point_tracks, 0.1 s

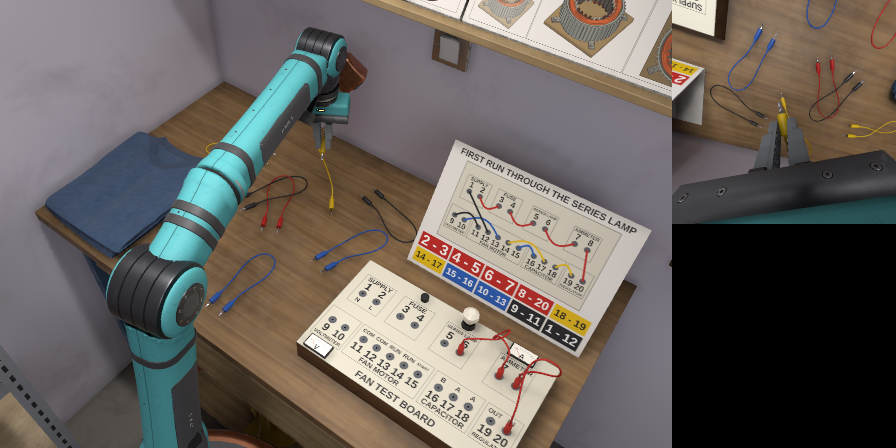R -27 -177 1362, 1 66 75, -99 -9 9, 10. Camera 1153, -1 -66 -75
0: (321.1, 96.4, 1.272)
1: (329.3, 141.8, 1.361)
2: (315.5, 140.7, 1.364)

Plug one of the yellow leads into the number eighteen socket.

0: (321.2, 96.4, 1.273)
1: (326.9, 141.6, 1.362)
2: (317.8, 140.9, 1.364)
